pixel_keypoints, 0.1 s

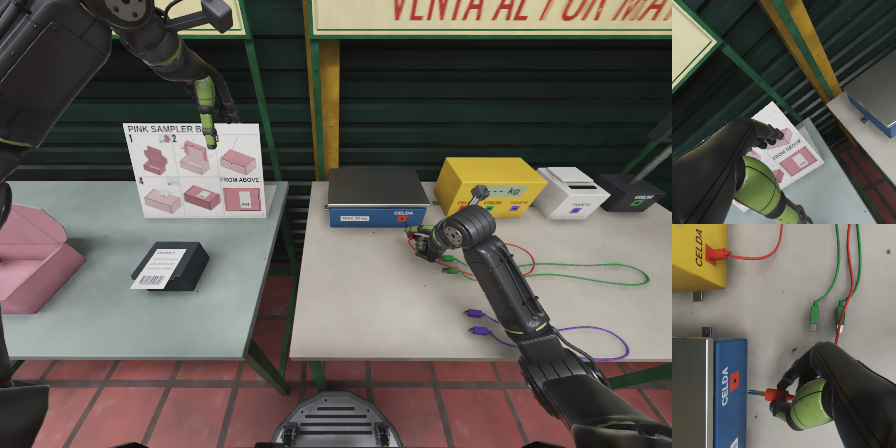R 213 28 628, -53 -15 84, 62 61 50, 4, tips 15 33 125, 16 60 126, 6 44 67, -10 41 59, -21 41 54. L -222 -186 439, 0 70 71, 0 71 -70, 96, tips 15 12 123, 21 -106 124, 4 -106 125, -13 -107 122, -28 -104 102. Base. Camera 1341, 0 -70 -71

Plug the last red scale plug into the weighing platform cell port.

R611527532571511531574515524t501506499i501494498m500500500r500500500l501500500 L360244500 B500500500
